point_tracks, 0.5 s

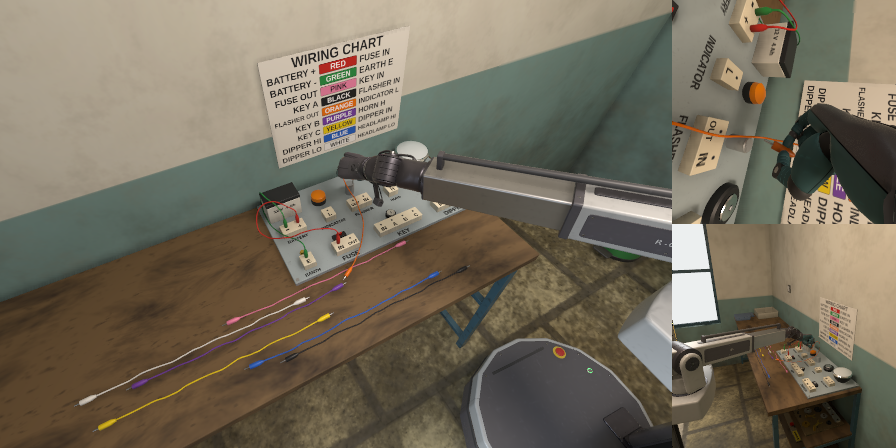R 56 -161 1055, 18 -12 98, -98 -15 17, 0, tips 17 38 104, 19 57 103, 7 32 70, -8 29 64, -17 31 56. Base. Camera 841, -3 -65 -76
0: (347.2, 171.0, 0.938)
1: (356.0, 172.4, 1.053)
2: (349.8, 171.6, 1.057)
3: (0.017, 0.038, 0.104)
4: (0.019, 0.057, 0.103)
5: (0.007, 0.032, 0.070)
6: (-0.008, 0.029, 0.064)
7: (-0.017, 0.031, 0.056)
base: (0.000, 0.000, 0.000)

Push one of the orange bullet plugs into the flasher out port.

0: (347.3, 175.9, 0.952)
1: (356.0, 176.8, 1.067)
2: (349.8, 176.1, 1.070)
3: (0.017, 0.042, 0.101)
4: (0.020, 0.053, 0.101)
6: (-0.008, 0.029, 0.062)
7: (-0.017, 0.031, 0.057)
